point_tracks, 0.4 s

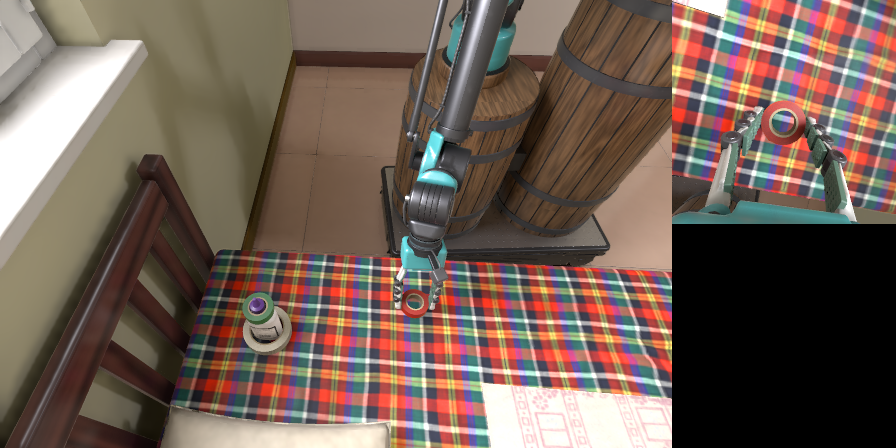R 177 171 844, 0 82 57, -100 -2 3, 61. Camera 851, -2 -60 -80
0: (421.0, 258.0, 0.776)
1: (432.4, 299.7, 0.843)
2: (396.1, 298.8, 0.845)

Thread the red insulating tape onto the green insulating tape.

0: (387.0, 245.4, 0.719)
1: (398.4, 292.4, 0.784)
2: (364.3, 289.1, 0.790)
